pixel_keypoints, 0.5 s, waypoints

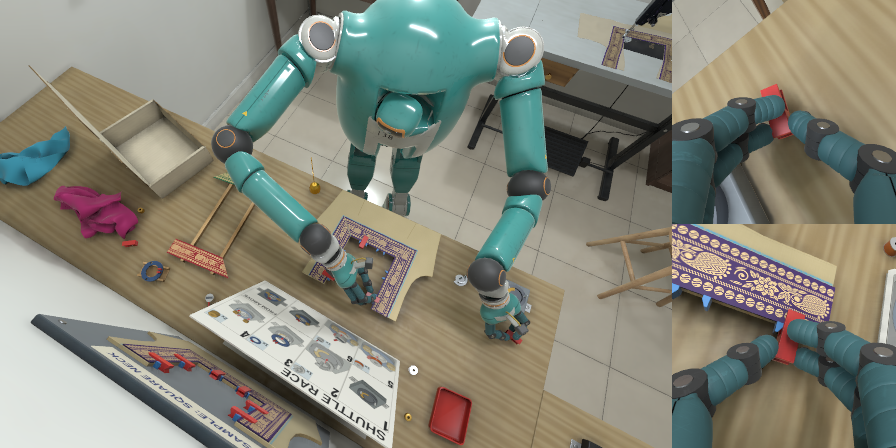R 88 184 812, 57 64 52, -17 71 -68, 7, tips 0 -13 145, 12 10 145, -12 13 147. L 437 275 765, 50 71 49, -85 52 11, 5, tips 0 12 145, 12 -8 145, -12 -14 147. Base. Camera 858, 0 -41 -91

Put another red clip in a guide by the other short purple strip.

R509565498534594502532611496t500496500i500504500m500503500 L660620500668664500675659501t500498499i500499500m500504498 B500500500
